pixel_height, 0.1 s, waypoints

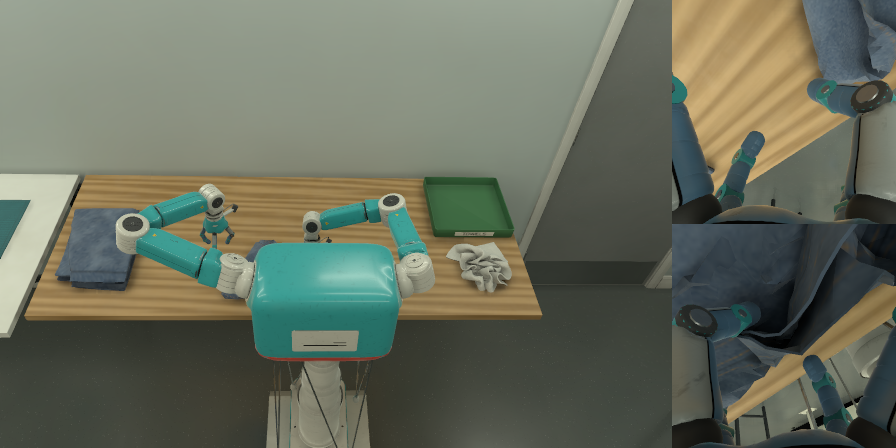R -22 1595 1308, 2 94 -34, 2 -34 -94, 50, tips 0 -32 123, 96 0 108, 0 32 123, -92 0 112. L -359 1462 1343, -1 100 0, 100 1 3, 50, tips 0 31 123, 95 0 109, 0 -32 123, -93 0 112. Base. Camera 1643, 3 71 70, 100 -4 0

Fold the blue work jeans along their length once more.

R311274048500500500498t500502500i500500500m500498499r496500496 L217240181500500500499t500500500i501500499m500500500r497500497 B500500500
